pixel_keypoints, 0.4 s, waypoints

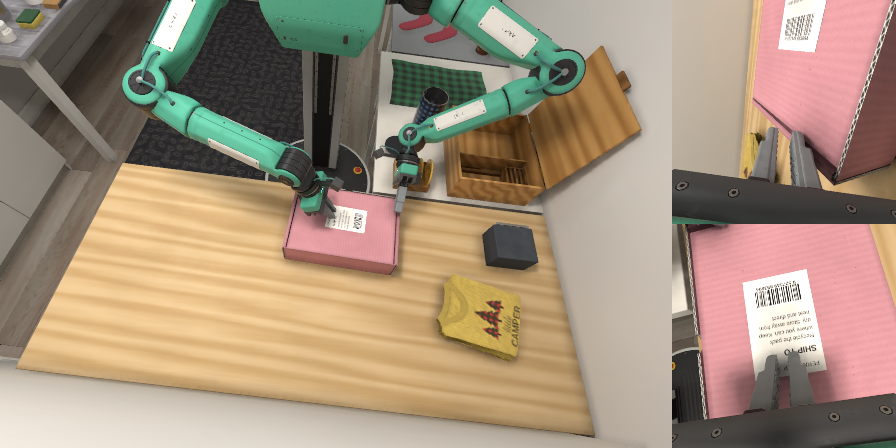R -14 -34 905, 41 48 77, -17 87 -46, 11. L 182 -46 919, -20 98 0, 2 0 100, 13. Base. Camera 888, 7 -46 -89

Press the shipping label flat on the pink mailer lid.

R473441484495468489492487484 L571410485562472492565471482 B500500500
